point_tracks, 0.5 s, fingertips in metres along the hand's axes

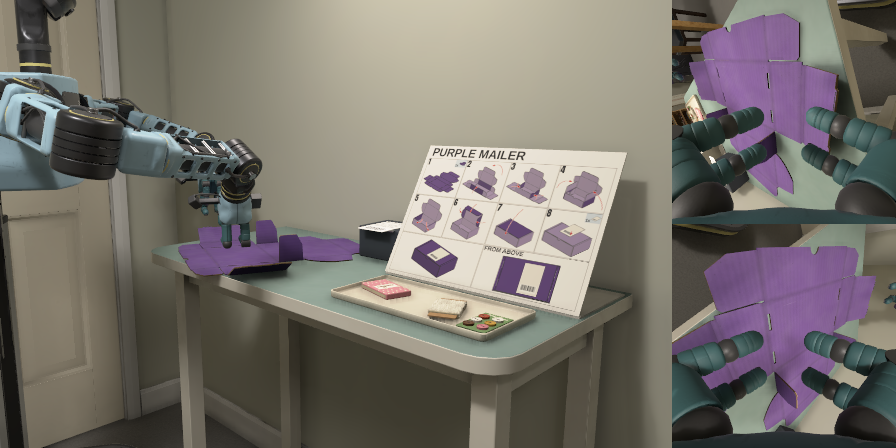R -225 23 1293, -19 63 75, -23 -77 59, 30, tips 19 -23 110, 19 23 109, -19 23 109, -19 -23 109. L -328 -32 1619, 20 85 -49, -22 53 82, 31, tips 19 24 110, 19 -23 109, -19 -23 109, -19 23 109. Base. Camera 1126, 0 -98 -17
0: (234.2, 196.8, 1.203)
1: (231.8, 243.1, 1.278)
2: (228.9, 224.8, 1.308)
3 thumb: (0.019, -0.023, 0.110)
4 index: (0.019, 0.023, 0.109)
5 middle: (-0.019, 0.023, 0.109)
6 ring: (-0.019, -0.023, 0.109)
10: (208.5, 175.0, 1.678)
11: (212.3, 216.1, 1.639)
12: (213.3, 205.7, 1.598)
13 thumb: (0.019, 0.024, 0.110)
14 index: (0.019, -0.023, 0.109)
15 middle: (-0.019, -0.023, 0.109)
16 ring: (-0.019, 0.023, 0.109)
base: (0.000, 0.000, 0.000)

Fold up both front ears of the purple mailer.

0: (193.9, 207.2, 1.213)
1: (194.7, 257.8, 1.274)
2: (192.6, 241.4, 1.309)
3 thumb: (0.019, -0.023, 0.109)
10: (181.1, 184.6, 1.630)
11: (184.2, 229.0, 1.608)
12: (184.8, 221.5, 1.564)
